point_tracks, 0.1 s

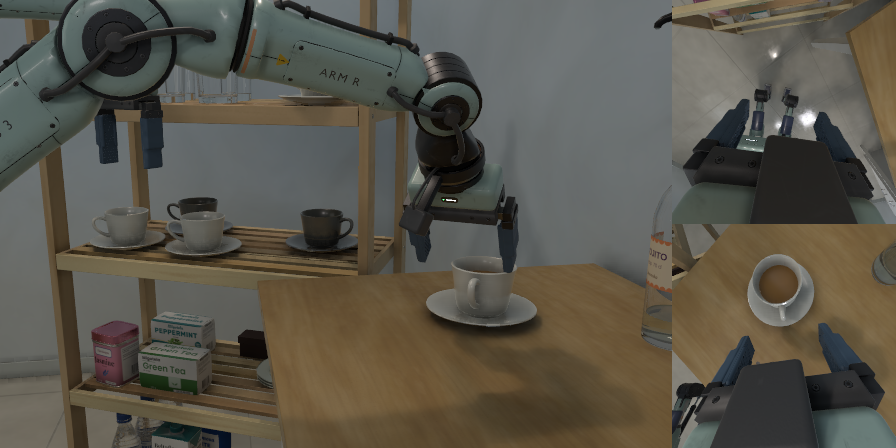R 156 34 775, 23 72 65, 90 9 -42, 94. L -313 -101 977, 0 98 22, 82 13 -56, 94. Camera 320, 0 -98 -22
0: (453.1, 174.9, 0.697)
1: (419.0, 246.5, 0.799)
2: (512.3, 257.0, 0.751)
10: (123.5, 75.6, 0.950)
11: (153.9, 159.3, 0.945)
12: (106.0, 154.2, 1.009)

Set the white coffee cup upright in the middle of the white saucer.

0: (450.3, 152.3, 0.677)
1: (415.5, 228.7, 0.779)
2: (511.1, 238.6, 0.731)
10: (123.5, 75.6, 0.950)
11: (154.0, 159.4, 0.945)
12: (106.1, 154.2, 1.009)
